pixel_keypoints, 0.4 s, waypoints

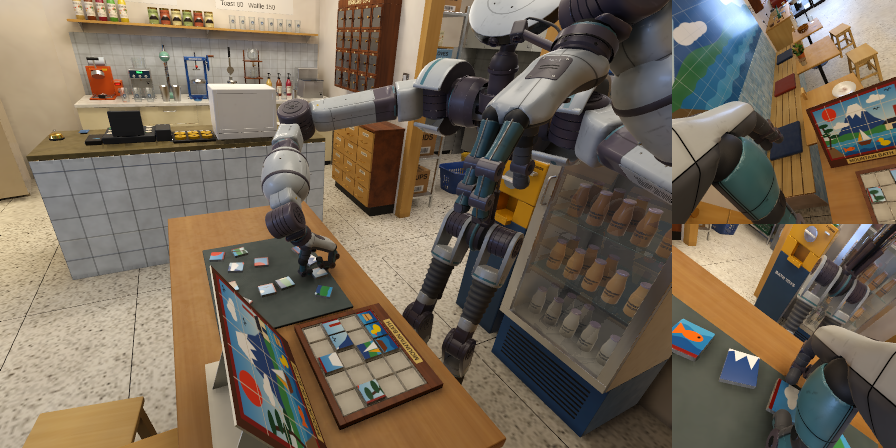R -55 154 1101, -5 88 47, 87 -20 46, 22, tips 24 28 134, 25 87 135, 9 54 86. L 212 -46 453, -5 88 46, 75 -28 60, 119, tips 22 14 152, 30 -130 154, 6 -130 154. Base. Camera 666, 5 -88 -47

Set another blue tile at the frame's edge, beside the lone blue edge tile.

R483519496478569499486566493t500509497i501491497m500501497 L688301500 B500500500
